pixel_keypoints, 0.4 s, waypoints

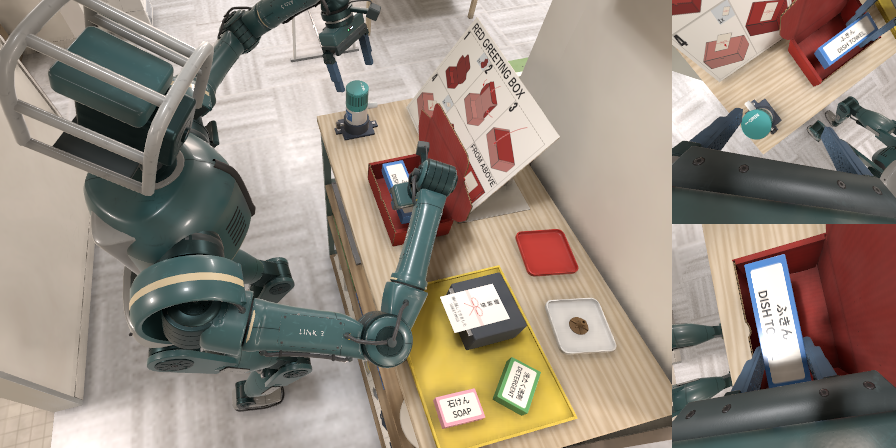R 166 -51 976, -8 15 99, 97 -21 11, 51. L 44 -359 1002, 29 67 68, -58 69 -43, 110. Base. Camera 878, -2 -54 -84

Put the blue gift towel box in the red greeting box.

R581466539554485535579477534 L503199500 B500500500
